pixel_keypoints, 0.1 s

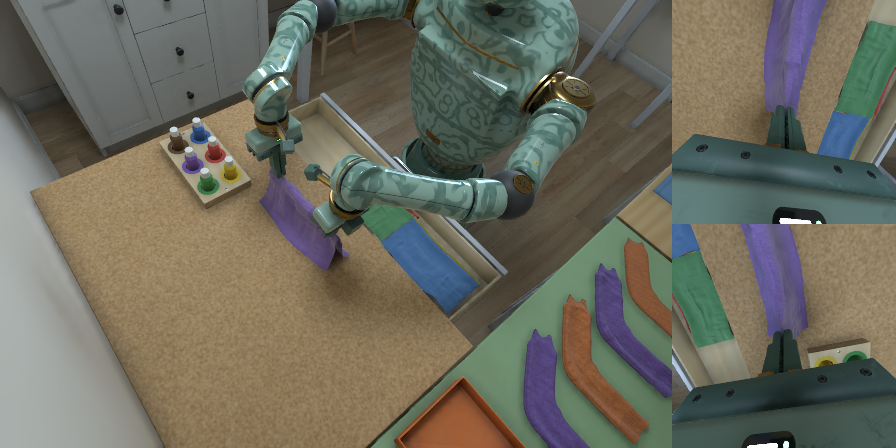R -129 -120 933, 0 64 77, -78 48 -40, 2. L -9 12 865, -22 39 89, 78 -48 40, 2. Base. Camera 1636, 11 -52 -85

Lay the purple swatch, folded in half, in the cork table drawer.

R442332489453395491442403489 L514448488505482491495492489 B500500500
